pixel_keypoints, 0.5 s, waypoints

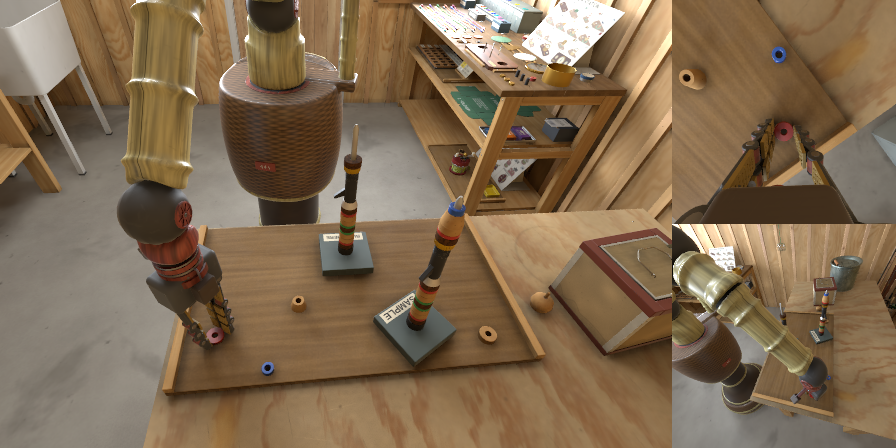R -219 189 635, 3 74 67, -50 59 -63, 30. Camera 622, 4 -72 -69

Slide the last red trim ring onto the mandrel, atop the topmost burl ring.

R400425363423506383407533381
